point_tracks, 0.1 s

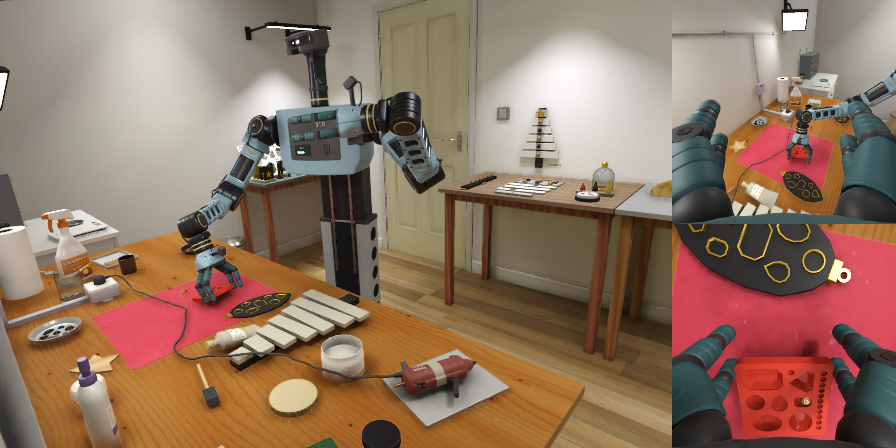R -342 204 1245, 40 91 4, -56 28 -78, 88, tips 19 -52 131, 19 52 131, -19 53 131, -19 -53 131. L -63 -218 922, -93 4 36, 34 -27 90, 112, tips 19 66 131, 19 -66 131, -19 -66 131, -19 66 131. Base. Camera 568, -7 -95 -29
0: (205.9, 254.1, 1.240)
1: (235.6, 283.0, 1.287)
2: (208.1, 297.5, 1.204)
3: (0.019, -0.052, 0.131)
4: (0.019, 0.052, 0.131)
5: (-0.019, 0.053, 0.131)
6: (-0.019, -0.053, 0.131)
10: (357.6, 119.6, 0.879)
11: (317.7, 124.7, 0.982)
12: (294.3, 128.3, 0.863)
13: (0.019, 0.066, 0.131)
14: (0.019, -0.066, 0.131)
15: (-0.019, -0.066, 0.131)
16: (-0.019, 0.066, 0.131)
base: (0.000, 0.000, 0.000)

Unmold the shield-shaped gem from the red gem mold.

0: (207.6, 258.5, 1.243)
1: (237.2, 287.3, 1.289)
2: (209.8, 302.0, 1.206)
4: (0.019, 0.052, 0.132)
5: (-0.019, 0.038, 0.132)
6: (-0.019, -0.036, 0.132)
10: (357.6, 119.5, 0.879)
11: (317.8, 124.6, 0.982)
12: (294.4, 128.3, 0.863)
